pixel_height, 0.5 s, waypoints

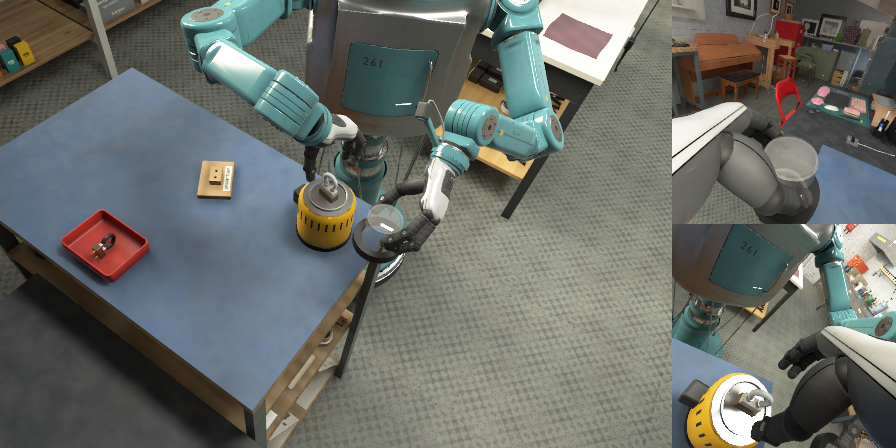R 58 652 613, 2 100 -1, 79 -1 61, 67, tips 15 5 125, 22 87 126, 4 86 126. L 147 655 490, -75 64 -17, -21 1 98, 53, tips 15 -13 124, 21 -80 125, 4 -82 125. Base. Camera 851, 8 80 59, 99 -10 0

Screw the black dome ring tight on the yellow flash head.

R302169207494561475529t500483498i500519498m500520499 L383224197500500500485t502478496i499513498m500509498 B500500500
